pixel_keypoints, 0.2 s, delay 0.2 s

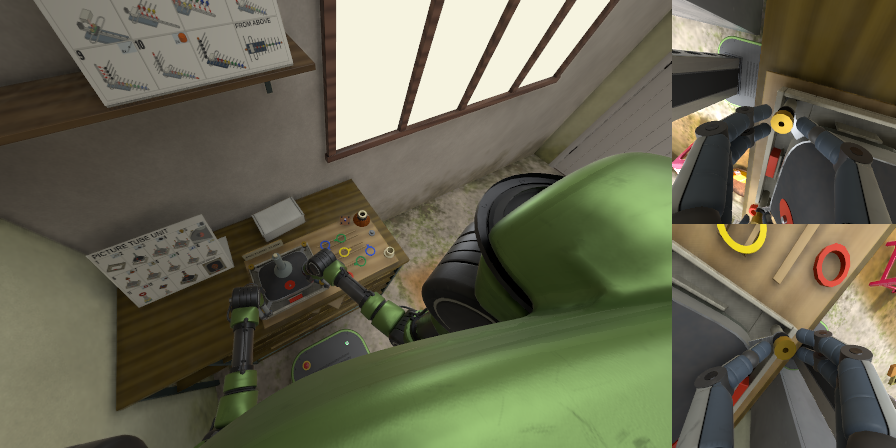R -61 244 950, 22 57 79, 91 17 -37, 27, tips 0 -23 146, 12 22 147, -12 21 147. L -283 337 892, 13 67 73, -55 -57 61, 27, tips 0 22 146, 12 -22 147, -12 -22 147. Base. Camera 1820, 0 -52 -85

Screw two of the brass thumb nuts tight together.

R476576485480589489490580510t500500500i500500500m500500500 L411614486422625490434626509t500500500i500499500m500500500 B500500500
